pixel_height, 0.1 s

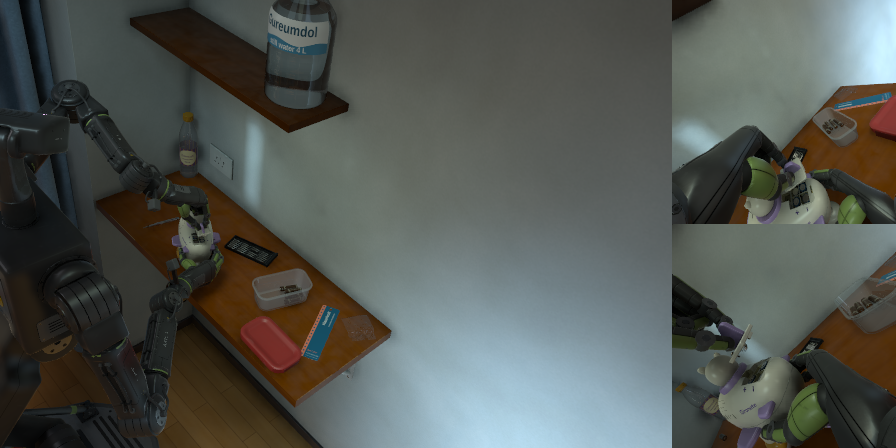R -226 1191 1294, -30 11 95, 96 3 29, 73, tips 16 3 125, 22 92 126, 5 90 125, -12 85 121, -28 104 102. L -214 1076 1271, 27 96 4, -89 26 -37, 0, tips 15 -39 124, 16 -55 125, 7 -45 63, -10 -43 56, -22 -42 51. Base. Camera 1271, 9 62 78, 99 -14 0

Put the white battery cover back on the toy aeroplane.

R197250080500500500485t504554487i499463496m501481497r500500500l500501499 L200224193503507501500t501484494i503516493m500500500r500501500l500500500 B500500500
